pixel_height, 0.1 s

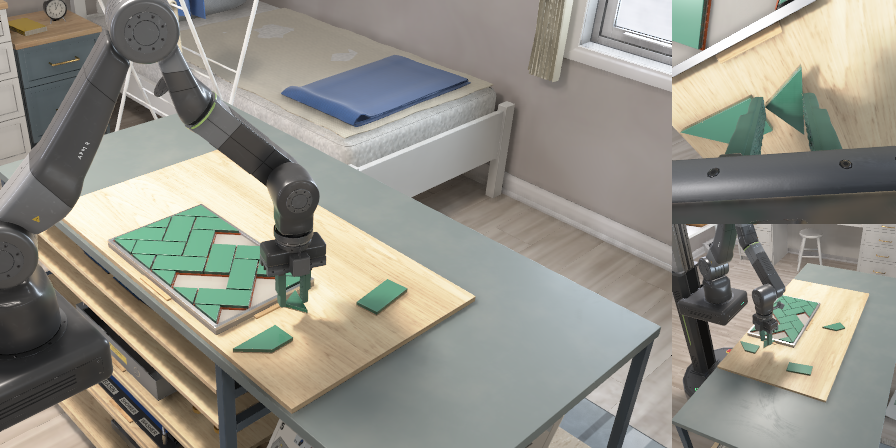R -51 900 1212, 0 100 0, 93 0 38, 33. Base. Camera 970, 2 52 85, 100 -3 0

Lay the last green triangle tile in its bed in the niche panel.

R276294073500533500495 B500500500
